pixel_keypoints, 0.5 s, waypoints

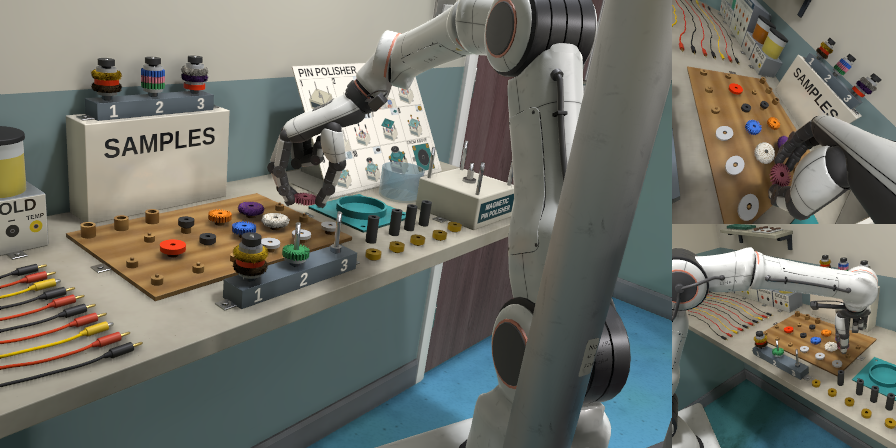R -55 -54 1241, -10 93 36, -98 -15 12, 33, tips 21 39 176, 34 93 178, 9 94 177, -14 58 84, -30 58 76. Base. Camera 463, 10 -93 -36

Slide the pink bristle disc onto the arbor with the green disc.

R474353394478461398456457397t500514497i499492498m500494498r499503495l499502497
